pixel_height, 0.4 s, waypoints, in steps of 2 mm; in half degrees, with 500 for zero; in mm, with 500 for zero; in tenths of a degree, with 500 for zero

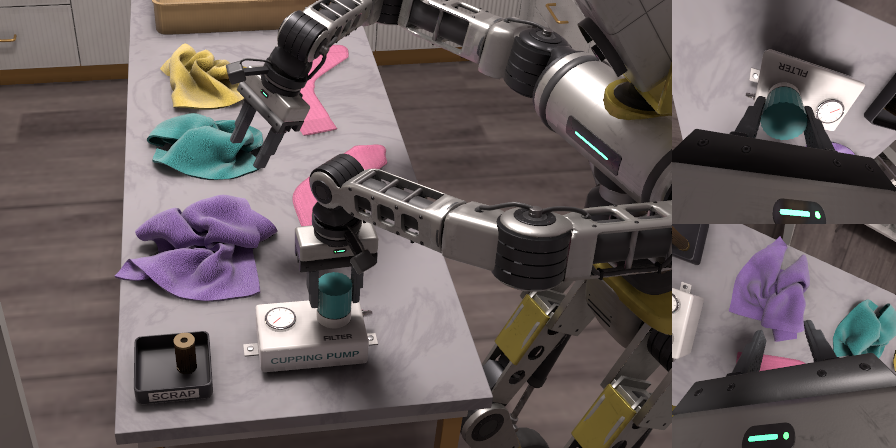R -115 887 1282, -40 91 -8, -62 -21 76, 54. L 22 990 1055, 0 100 0, -98 0 -21, 51. Base. Camera 1902, 2 63 78, 100 -2 0

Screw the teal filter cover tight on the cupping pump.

R249147508 L333294456500532500490 B500500500
